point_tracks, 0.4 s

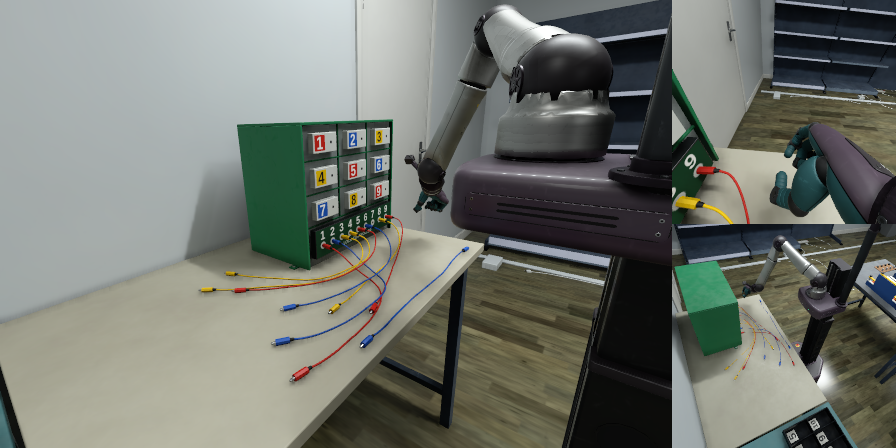R 301 -46 1117, -26 69 68, 81 -23 54, 11, tips 18 28 106, 18 66 108, 6 43 74, -10 40 66, -21 39 59. Base. Camera 418, -3 -95 -31
0: (437.5, 183.1, 1.035)
1: (418.2, 210.6, 1.108)
2: (424.1, 208.7, 1.125)
3: (0.018, 0.028, 0.106)
4: (0.018, 0.066, 0.108)
5: (0.006, 0.043, 0.074)
6: (-0.010, 0.040, 0.066)
7: (-0.021, 0.039, 0.059)
base: (0.000, 0.000, 0.000)

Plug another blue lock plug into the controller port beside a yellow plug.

0: (443.5, 189.1, 0.985)
1: (430.2, 215.9, 1.074)
2: (439.2, 215.1, 1.076)
4: (0.017, 0.066, 0.108)
5: (0.006, 0.044, 0.074)
